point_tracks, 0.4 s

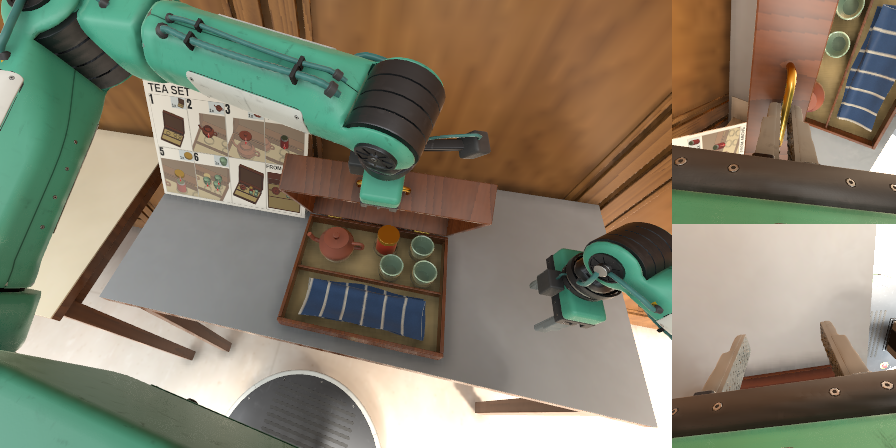R 377 150 570, 2 53 85, -22 83 -51, 70. L 72 -61 477, 10 16 98, -19 97 -14, 8. Base. Camera 1507, -2 -52 -85
0: (582.5, 280.5, 0.468)
1: (536.9, 281.9, 0.593)
2: (542.6, 329.0, 0.547)
10: (386.6, 154.1, 0.359)
11: (380.4, 192.3, 0.475)
12: (383.5, 175.1, 0.479)
base: (0.000, 0.000, 0.000)

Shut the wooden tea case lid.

0: (582.4, 280.6, 0.468)
1: (536.9, 282.0, 0.593)
2: (542.6, 329.1, 0.547)
10: (371.1, 242.0, 0.359)
11: (368.3, 259.5, 0.475)
12: (371.5, 241.7, 0.479)
